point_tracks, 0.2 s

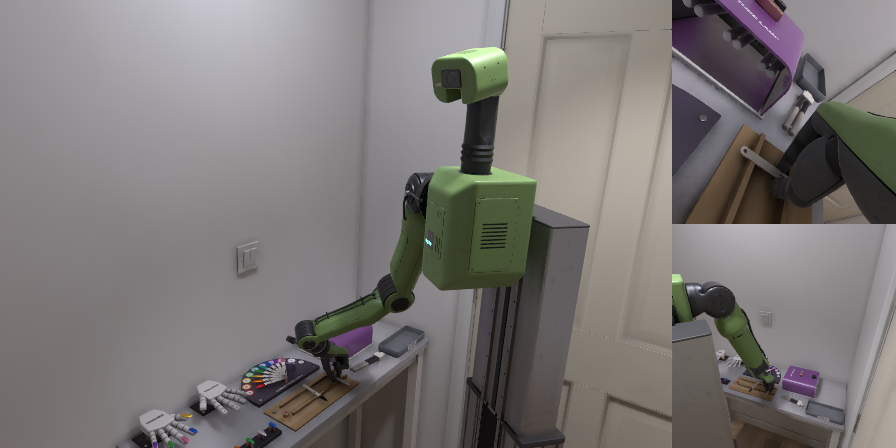R -1 482 1577, 13 96 23, 66 -26 70, 0, tips 15 36 124, 16 58 126, 7 44 72, -10 40 64. Base. Camera 902, 3 -96 -26
0: (329.7, 340.8, 1.550)
1: (332.6, 376.8, 1.570)
2: (336.8, 373.8, 1.584)
3: (0.015, 0.036, 0.124)
4: (0.016, 0.058, 0.126)
5: (0.007, 0.044, 0.072)
6: (-0.010, 0.040, 0.064)
base: (0.000, 0.000, 0.000)

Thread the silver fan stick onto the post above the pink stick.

0: (329.5, 339.5, 1.548)
1: (332.5, 375.5, 1.569)
2: (336.7, 372.5, 1.583)
3: (0.015, 0.038, 0.123)
4: (0.016, 0.055, 0.124)
5: (0.006, 0.044, 0.072)
